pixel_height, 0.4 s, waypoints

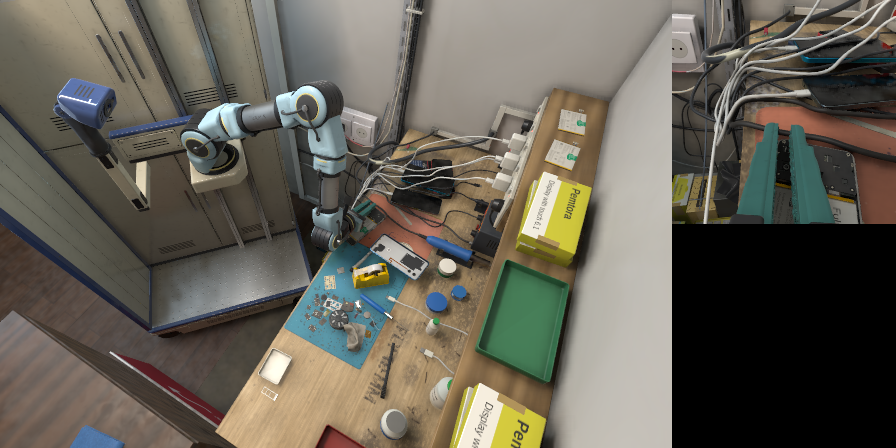R 86 947 742, 56 36 74, 79 1 -61, 10. Camera 970, -2 82 58, 100 3 0

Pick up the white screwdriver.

R368203054497501502511
